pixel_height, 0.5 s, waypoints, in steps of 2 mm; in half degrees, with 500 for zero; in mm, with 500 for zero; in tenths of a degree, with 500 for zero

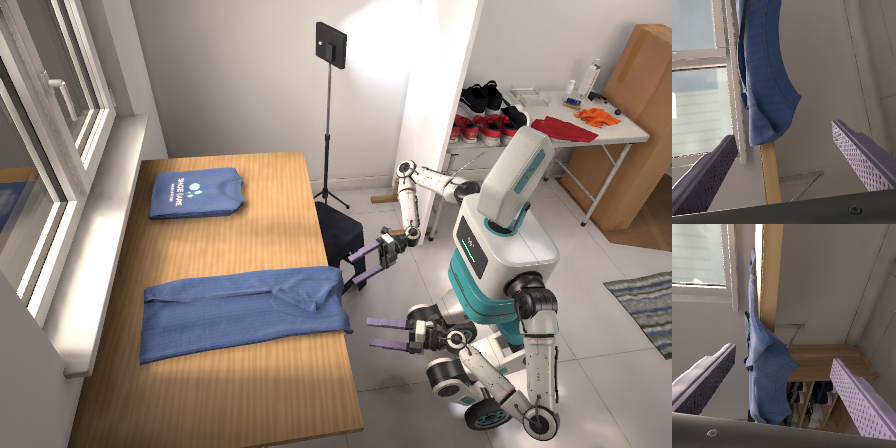R 126 1215 1072, -83 16 -53, 19 98 0, 110. L 173 1220 814, -97 16 21, 17 99 3, 110. Base. Camera 1951, 3 68 73, 100 -5 0

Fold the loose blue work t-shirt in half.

R354269368402520438435 L371331366
